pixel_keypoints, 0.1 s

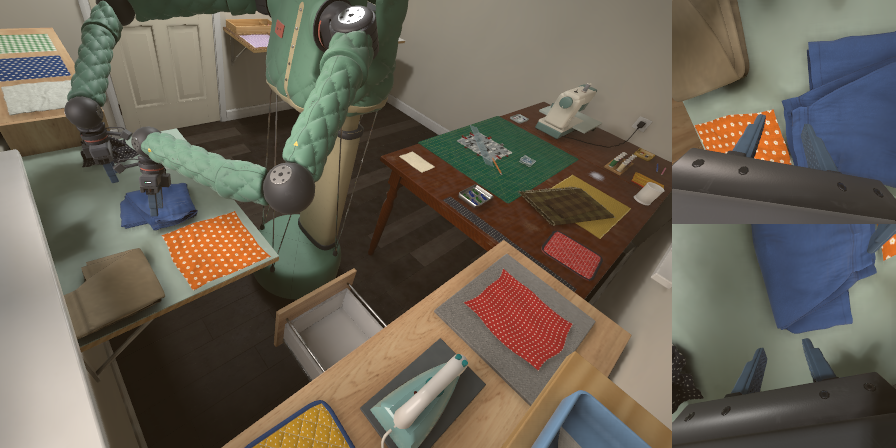R -728 -163 1099, -4 75 66, 48 60 -64, 50. L -563 -49 1056, -13 89 43, -21 -45 87, 51. Base. Camera 1663, 16 -71 -69

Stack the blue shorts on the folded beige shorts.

R267378506281421503282436502 L325410525332457524328470528 B500500500
